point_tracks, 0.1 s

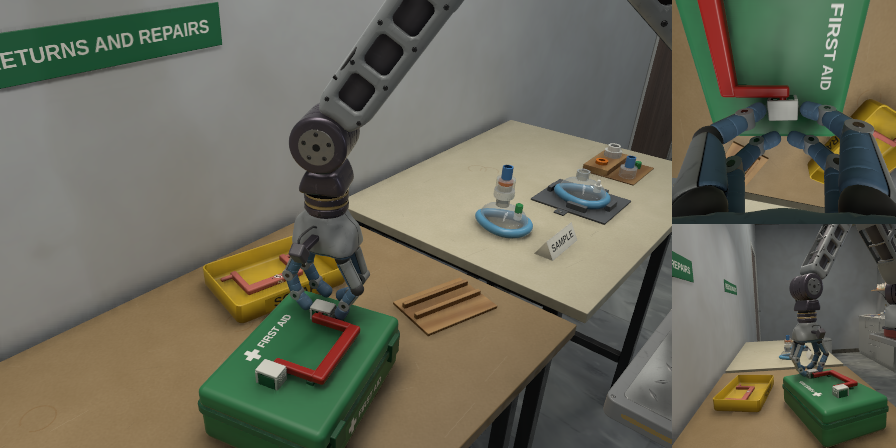R -11 110 864, 1 87 48, -91 -20 37, 37, tips 18 -27 146, 18 26 145, -18 11 142, -18 -12 142. Camera 627, 0 -87 -49
0: (326.1, 226.5, 0.806)
1: (345.2, 302.6, 0.854)
2: (310.3, 293.3, 0.875)
3: (0.018, -0.027, 0.146)
4: (0.018, 0.026, 0.145)
5: (-0.018, 0.011, 0.142)
6: (-0.018, -0.012, 0.142)

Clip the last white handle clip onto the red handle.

0: (327.2, 212.1, 0.794)
1: (354.3, 292.1, 0.837)
2: (303.8, 279.0, 0.867)
3: (0.018, -0.039, 0.146)
4: (0.018, 0.040, 0.146)
5: (-0.018, 0.035, 0.146)
6: (-0.018, -0.035, 0.146)
